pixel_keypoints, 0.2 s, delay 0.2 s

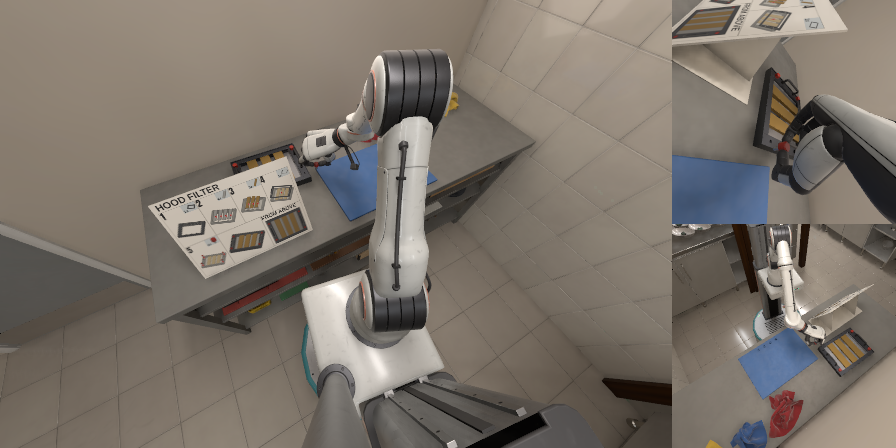R -85 -249 939, -12 13 98, -99 4 -13, 4, tips 24 48 154, 26 82 156, 9 64 89, -14 61 80, -31 59 72. Base. Camera 1640, 0 -50 -87

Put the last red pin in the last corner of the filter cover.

R467394547468411540465411542t502515493i503486493m500500500r500500500l501500501 B500500500
